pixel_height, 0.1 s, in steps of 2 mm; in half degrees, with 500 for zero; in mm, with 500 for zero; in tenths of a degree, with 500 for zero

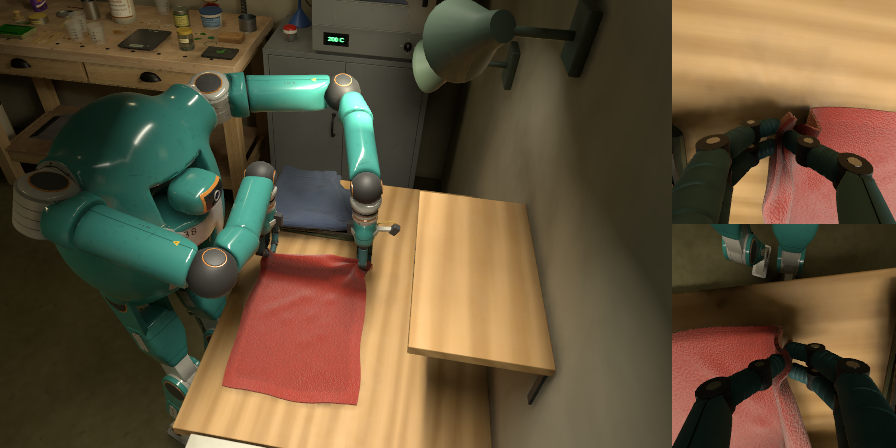R -153 903 907, 0 100 -1, 23 1 97, 0, tips 0 -7 142, 12 9 145, -12 10 145. L 94 905 872, 3 100 -2, -12 -1 -99, 1, tips 0 6 141, 12 -11 145, -12 -12 145. Base. Camera 1783, 2 66 75, 100 -3 0

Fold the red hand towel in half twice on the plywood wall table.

R266251441500500500500t500519489i500483491m500482491 L362263440500500499499t500481489i500519491m500519491 B500500500
